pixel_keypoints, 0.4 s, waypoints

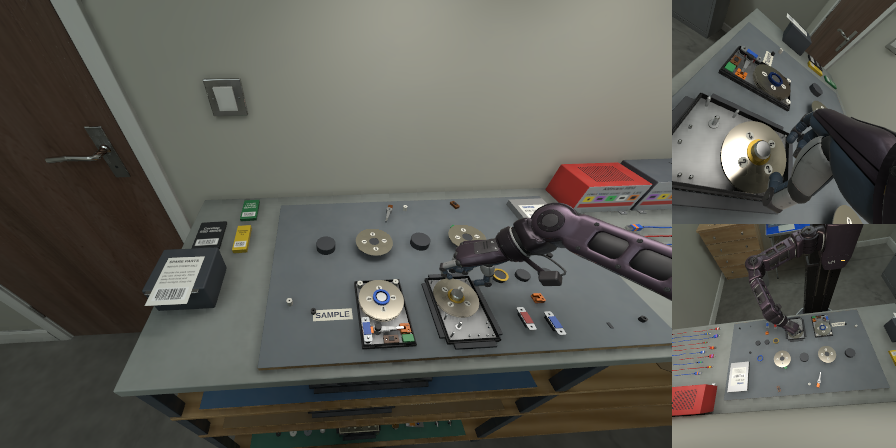R 264 121 575, -1 74 68, -96 -20 21, 27, tips 13 12 91, 13 66 92, 5 37 60, -8 33 51, -18 33 47. Base. Camera 1368, 0 -73 -68

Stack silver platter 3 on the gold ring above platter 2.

R657477612645543590628530605t500500500i500500499m500500502r500500504l500500502
